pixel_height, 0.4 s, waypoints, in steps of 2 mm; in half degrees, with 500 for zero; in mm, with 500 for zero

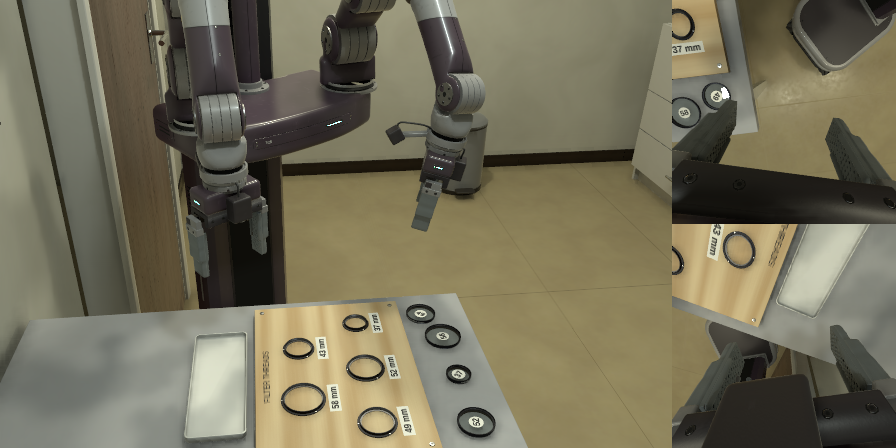R -163 547 906, 0 100 0, -76 0 -64, 94. L 157 562 1090, -21 98 4, 19 0 98, 94. Camera 1491, 0 48 88, 100 0 0

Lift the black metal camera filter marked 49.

R230254472 L424234449498450528500
